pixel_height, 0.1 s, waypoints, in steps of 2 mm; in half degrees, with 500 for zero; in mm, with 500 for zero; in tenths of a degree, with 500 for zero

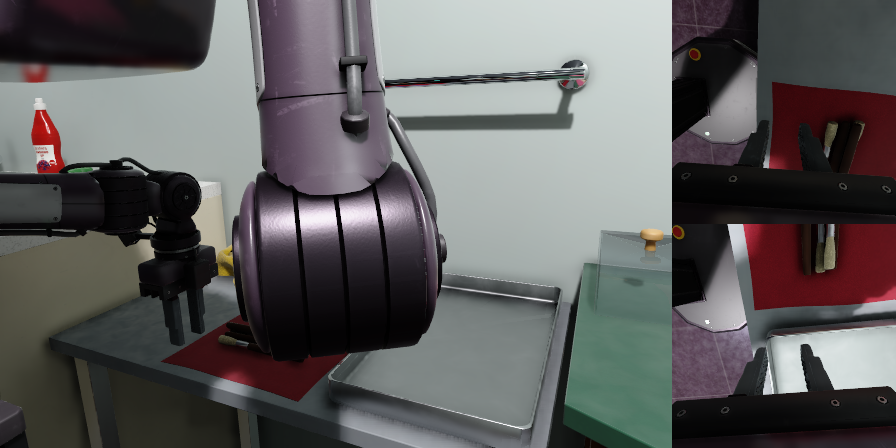R -14 282 598, 0 100 0, 47 0 88, 36. L -238 331 689, 0 100 0, 47 0 88, 32. Base. Camera 1104, -1 25 97, 100 4 0

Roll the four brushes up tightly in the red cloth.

R314326406500500500496 L187333384501500500500 B499500500
